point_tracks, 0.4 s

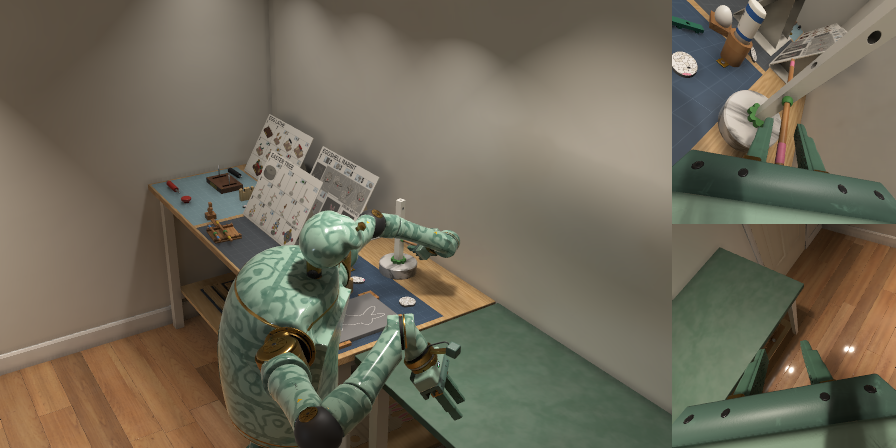R 260 390 1637, 59 78 21, -25 42 -87, 46. L 279 72 2712, -42 3 91, 63 -71 31, 30. Base. Camera 1368, 0 -90 -43
0: (424.5, 363.2, 1.612)
1: (457.6, 395.2, 1.666)
2: (454.3, 414.4, 1.609)
10: (431.5, 243.1, 2.603)
11: (417.7, 238.2, 2.720)
12: (409.3, 248.4, 2.704)
base: (0.000, 0.000, 0.000)

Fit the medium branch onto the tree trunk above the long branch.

0: (424.5, 363.3, 1.612)
1: (457.6, 395.2, 1.666)
2: (454.4, 414.5, 1.609)
10: (439.7, 240.1, 2.563)
11: (425.2, 235.3, 2.680)
12: (416.6, 245.5, 2.664)
